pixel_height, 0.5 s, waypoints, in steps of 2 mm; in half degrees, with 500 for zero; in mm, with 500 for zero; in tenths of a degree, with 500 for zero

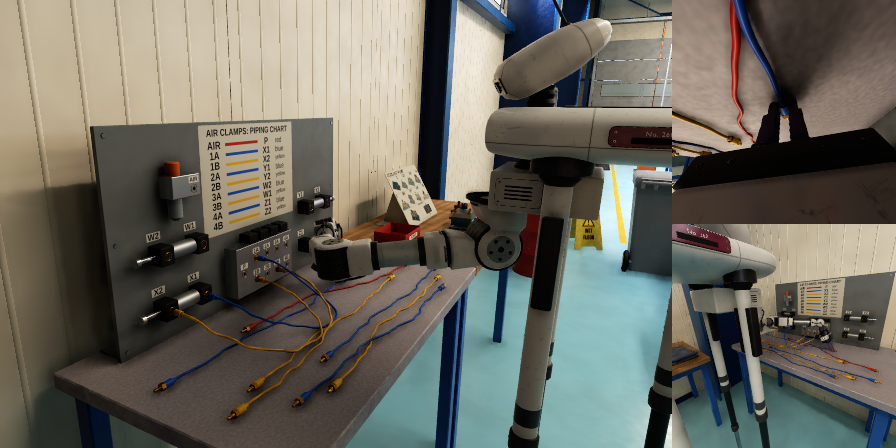R 24 567 1506, 24 87 43, -87 0 48, 13. Base. Camera 1443, 0 24 97, 100 -1 0

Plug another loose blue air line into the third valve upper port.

R350248496500447499487 B500500500
